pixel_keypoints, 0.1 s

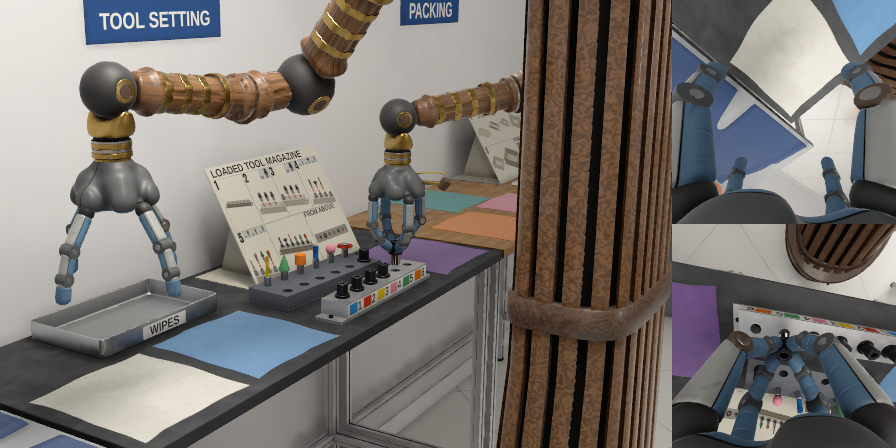R 135 42 2083, 0 97 25, -92 9 -37, 17, tips 0 -17 178, 18 0 178, 0 19 178, -19 0 178. L -331 78 1419, 0 97 24, 55 -20 81, 195, tips 0 110 179, 110 0 179, 0 -110 179, -110 0 179. Base. Camera 648, 0 -97 -24

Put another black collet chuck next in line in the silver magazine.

R559452501564528499554529502t500524485i464502474m499464475r536498474 B500500500
